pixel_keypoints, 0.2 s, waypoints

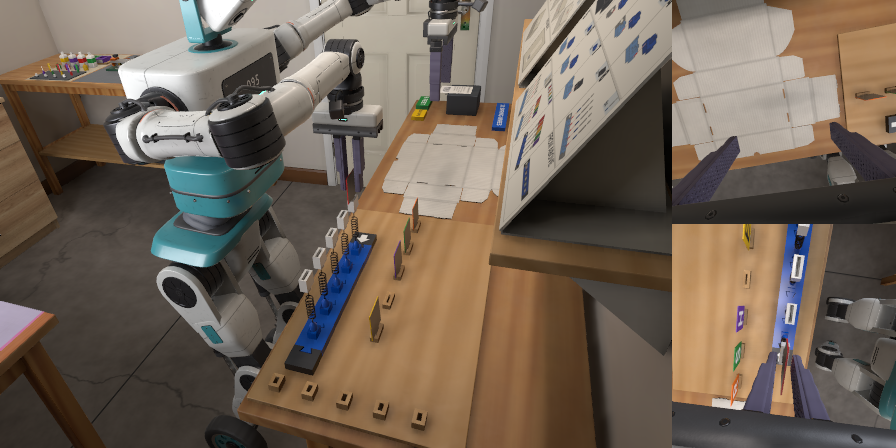R 33 -84 997, 8 82 56, -94 -13 33, 20. L 265 -349 1214, 8 82 56, -37 55 -75, 128. Base. Camera 700, -8 -82 -56

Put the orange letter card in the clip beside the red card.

R512338485 L605220500
